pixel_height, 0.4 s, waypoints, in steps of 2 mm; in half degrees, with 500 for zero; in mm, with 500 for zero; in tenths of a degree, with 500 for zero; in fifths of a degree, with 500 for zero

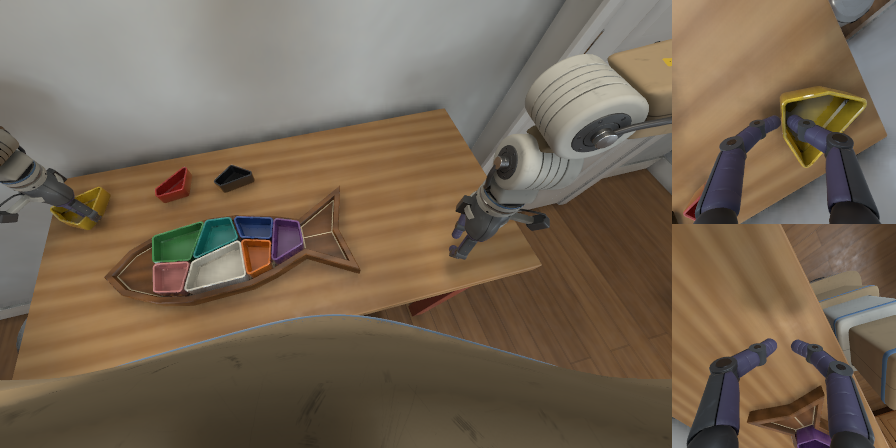R 236 490 212, 0 100 0, -35 0 -94, 16, tips 0 -16 146, 0 16 147. L -577 557 306, -10 99 3, -92 -10 37, 7, tips 0 12 146, 0 -11 147. Base. Head 0 63. Camera 1449, 0 89 45, 100 0 0

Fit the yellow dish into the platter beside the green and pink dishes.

R455240479500500500501t500500500i500500500 L087214446500501500493t500482492i500526487 B500500500 E500496
